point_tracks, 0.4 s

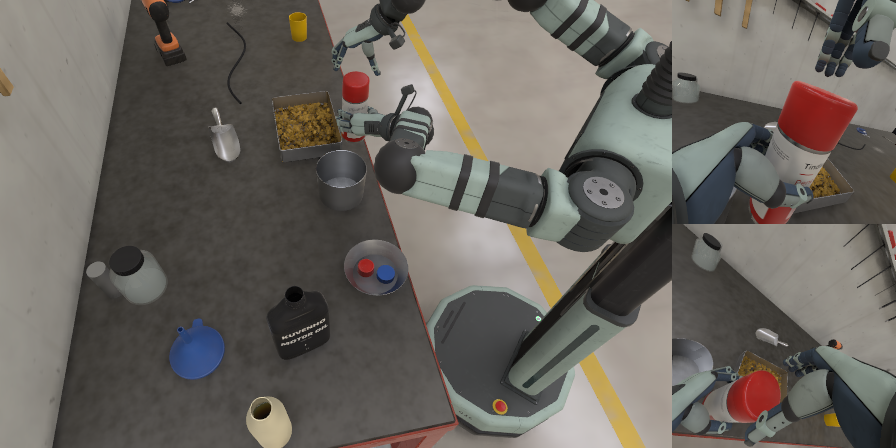R 47 -359 1002, 1 57 82, -97 -20 15, 81, tips 13 -10 103, 17 87 105, 3 89 105, -10 90 102. L 49 -287 1103, -24 -51 82, 97 -22 15, 60, tips 11 -5 105, 17 -78 107, 3 -77 105, -11 -77 102. Camera 910, -1 -59 -81
0: (357.1, 17.5, 0.904)
1: (376.9, 70.7, 0.994)
2: (334.5, 64.4, 1.010)
3: (0.013, -0.010, 0.103)
4: (0.017, 0.087, 0.105)
5: (0.003, 0.089, 0.105)
6: (-0.010, 0.090, 0.102)
10: (368.5, 125.8, 1.004)
11: (369.2, 107.5, 1.109)
12: (339.1, 113.1, 1.097)
13: (0.011, -0.005, 0.105)
14: (0.017, -0.078, 0.107)
15: (0.003, -0.077, 0.105)
16: (-0.011, -0.077, 0.102)

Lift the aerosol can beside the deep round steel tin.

0: (356.8, 37.9, 0.939)
1: (375.9, 87.5, 1.030)
2: (334.9, 81.2, 1.045)
3: (0.013, -0.010, 0.104)
4: (0.017, 0.088, 0.105)
10: (368.5, 125.7, 1.004)
11: (366.6, 107.8, 1.107)
12: (341.7, 112.4, 1.098)
13: (0.014, -0.041, 0.098)
14: (0.017, -0.068, 0.109)
15: (0.003, -0.063, 0.103)
16: (-0.010, -0.069, 0.102)
